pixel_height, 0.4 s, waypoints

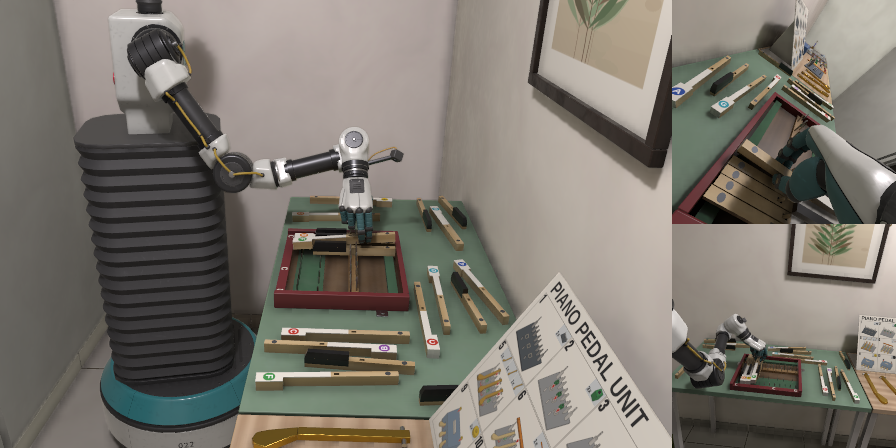R 79 600 1241, 7 100 -5, -2 -5 -100, 8, tips 15 36 125, 23 58 125, 7 58 125, -10 43 56, -22 42 51. Base. Camera 665, 1 42 91, 100 -2 0

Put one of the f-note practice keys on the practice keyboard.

R363237060499501497492t502514496i499493497m499494497r500500500l500500500 B500500500
